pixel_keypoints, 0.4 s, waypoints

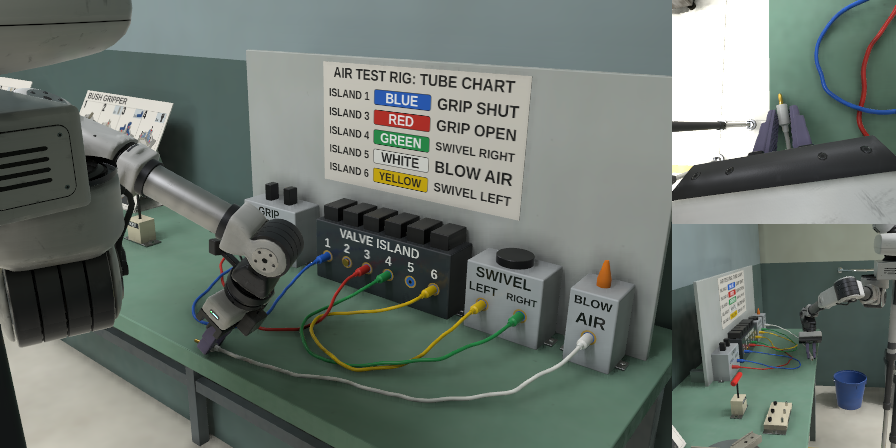R -194 183 1024, -49 67 55, 51 -28 81, 18. Base. Camera 521, -1 -95 -33

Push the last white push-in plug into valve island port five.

R409598499373673506382665493
